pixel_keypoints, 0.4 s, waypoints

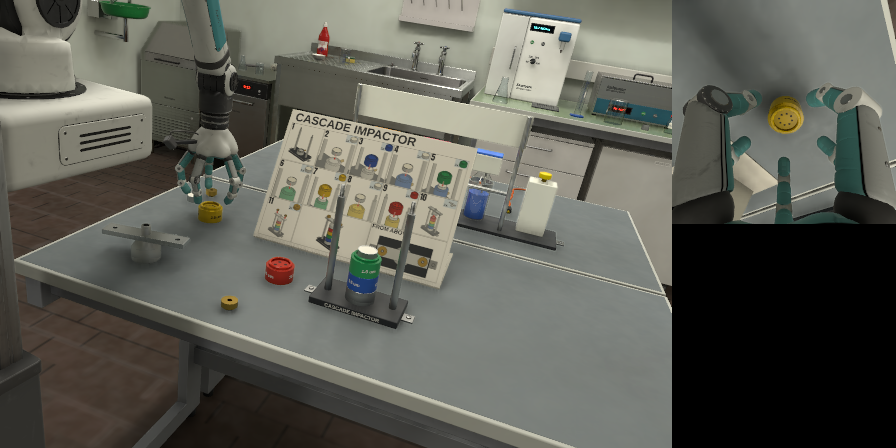R -283 -74 1255, -13 92 38, 32 -32 89, 91, tips 0 -54 146, 51 -16 146, 32 43 146, -32 44 146, -51 -17 146. Base. Camera 522, 14 -91 -38

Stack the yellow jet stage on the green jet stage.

R378373501361461500388439504t500500500i500500500m500500500r500500500l500500500
